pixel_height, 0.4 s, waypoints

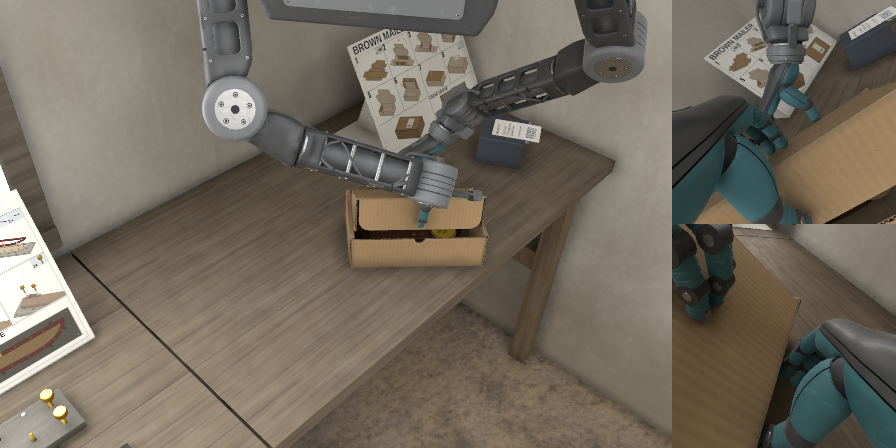R 180 912 1181, 2 95 -32, -100 3 3, 52, tips 15 13 125, 21 80 125, 4 80 125, -12 81 122. L 176 840 1056, -2 97 25, 5 25 -97, 72, tips 15 -4 124, 21 -90 126, 4 -92 125, -12 -89 122. Base. Camera 966, 1 65 76, 100 -1 0

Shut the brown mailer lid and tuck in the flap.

R411194055500500500501t500500500i501500500m500500500r500500500 L417212110510500501483t501492500i500504500m500503500r500503500 B500500500
